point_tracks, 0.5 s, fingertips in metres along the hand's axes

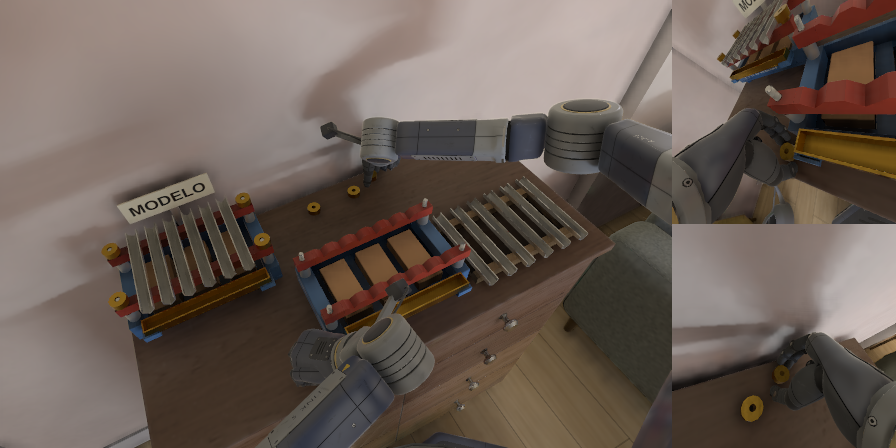R 79 -114 943, -9 58 81, 32 -75 57, 34, tips 15 22 124, 24 71 125, 7 71 126, -10 40 66, -22 39 59. L -16 233 673, 6 62 78, 91 28 -30, 35, tips 15 -22 125, 24 -71 126, 7 -72 125, -10 -40 66, -21 -39 60. Base. Camera 1588, -7 -62 -78
0: (379.2, 133.8, 0.846)
1: (366.4, 181.6, 0.927)
2: (373.0, 165.3, 0.958)
3 thumb: (0.015, 0.022, 0.124)
4 index: (0.024, 0.071, 0.125)
5 middle: (0.007, 0.071, 0.126)
6 ring: (-0.010, 0.040, 0.066)
7 little: (-0.022, 0.039, 0.059)
10: (317.8, 335.7, 0.580)
11: (340.3, 372.5, 0.665)
12: (309.9, 359.5, 0.682)
13 thumb: (0.015, -0.022, 0.125)
14 index: (0.024, -0.071, 0.126)
15 middle: (0.007, -0.072, 0.125)
16 ring: (-0.010, -0.040, 0.066)
17 little: (-0.021, -0.039, 0.060)
base: (0.000, 0.000, 0.000)

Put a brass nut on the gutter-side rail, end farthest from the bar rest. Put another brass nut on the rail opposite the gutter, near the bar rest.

0: (379.6, 134.2, 0.846)
1: (367.2, 180.7, 0.930)
2: (372.8, 166.9, 0.957)
3 thumb: (0.015, 0.027, 0.124)
4 index: (0.024, 0.066, 0.125)
5 middle: (0.006, 0.065, 0.125)
7 little: (-0.021, 0.039, 0.058)
10: (318.1, 335.7, 0.580)
11: (338.2, 371.5, 0.666)
12: (312.7, 360.7, 0.680)
13 thumb: (0.015, -0.028, 0.125)
14 index: (0.024, -0.065, 0.126)
15 middle: (0.007, -0.067, 0.125)
17 little: (-0.021, -0.039, 0.059)
